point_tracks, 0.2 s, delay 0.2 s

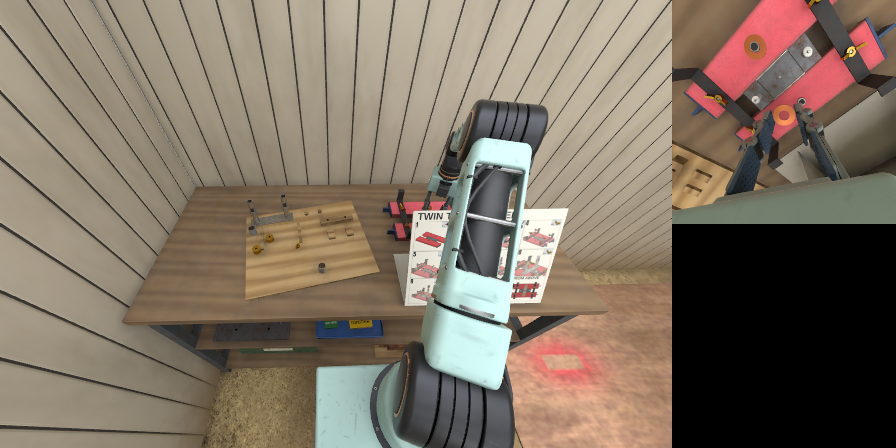R 347 -32 886, 0 67 74, 90 32 -29, 35. Base. Head -2 48. Camera 728, 0 -66 -75
0: (441.2, 188.7, 0.796)
1: (422.8, 212.0, 0.893)
2: (438.2, 216.6, 0.878)
base: (0.000, 0.000, 0.000)
head: (-0.033, 0.845)

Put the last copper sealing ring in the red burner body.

0: (453.0, 188.3, 0.798)
1: (434.3, 211.4, 0.896)
2: (448.3, 216.2, 0.879)
